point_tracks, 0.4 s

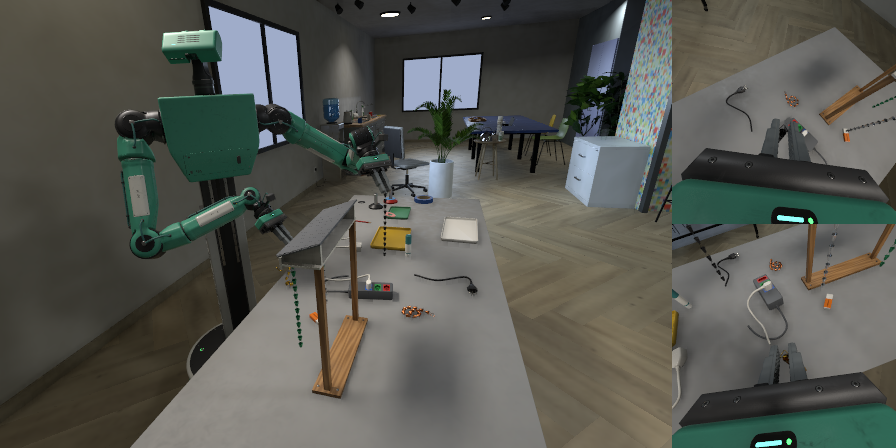R -169 60 1233, 68 73 -12, -49 33 -81, 14. L 166 -119 1161, 36 88 -30, -88 21 -43, 14. Base. Camera 1433, -5 -93 -35
0: (265.9, 215.4, 1.248)
1: (290.6, 238.0, 1.247)
2: (284.9, 241.4, 1.220)
10: (370.3, 158.2, 1.197)
11: (380.1, 188.4, 1.154)
12: (388.3, 186.8, 1.168)
base: (0.000, 0.000, 0.000)

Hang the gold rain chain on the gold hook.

0: (258.8, 195.7, 1.193)
1: (285.7, 217.5, 1.186)
2: (281.0, 220.0, 1.164)
10: (370.3, 158.2, 1.197)
11: (380.9, 188.3, 1.155)
12: (387.6, 186.9, 1.167)
